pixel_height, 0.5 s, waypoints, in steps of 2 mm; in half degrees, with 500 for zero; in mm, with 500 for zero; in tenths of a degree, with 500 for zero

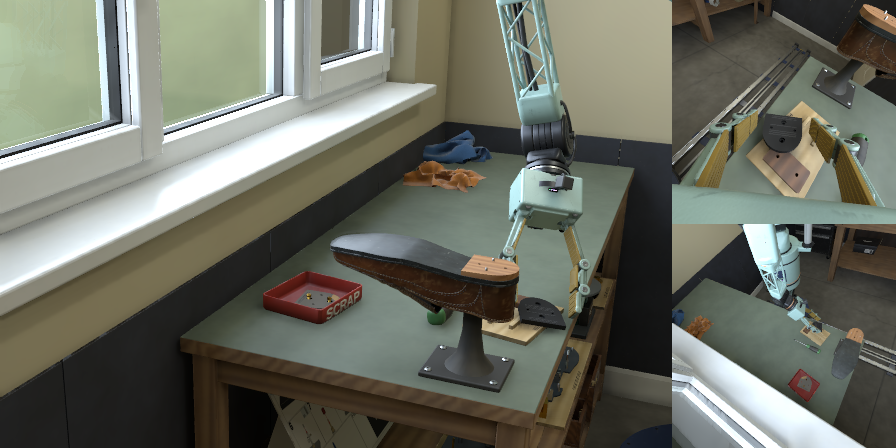R 382 603 1455, -11 71 -69, -99 -15 -1, 102. Base. Camera 1429, 1 31 95, 100 -2 0

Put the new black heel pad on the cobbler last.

R543300412500500500460 B500500500
